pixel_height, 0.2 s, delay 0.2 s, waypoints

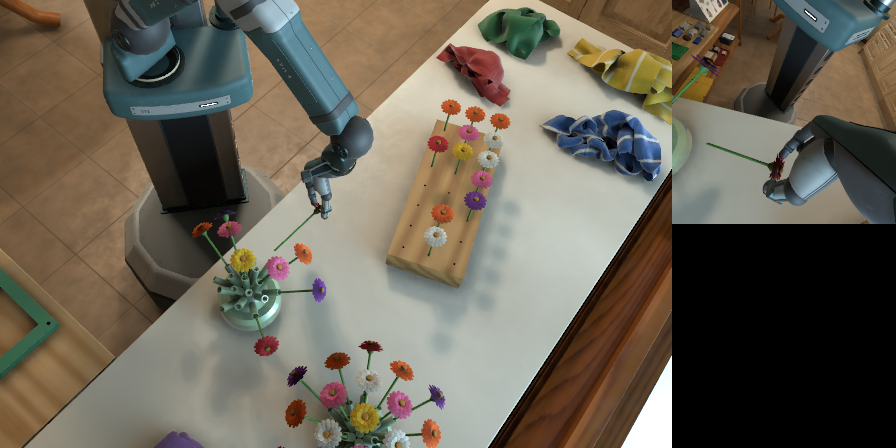R -7 1061 654, 2 91 -42, -41 39 82, 24, tips 15 19 124, 16 72 125, 7 44 67. Base. Camera 1177, 2 87 50, 100 -3 0

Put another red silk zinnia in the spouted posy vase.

R308200151461507446485t500505499i500495499m500500500
